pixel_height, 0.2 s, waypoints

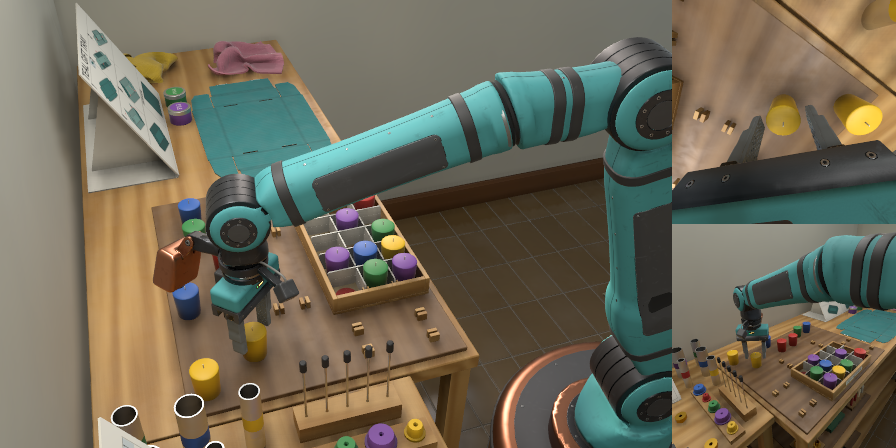R -137 767 751, 0 100 0, -46 0 -89, 56. Camera 827, -1 60 80, 100 1 0

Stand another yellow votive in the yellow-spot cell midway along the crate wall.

R251330061500500500483
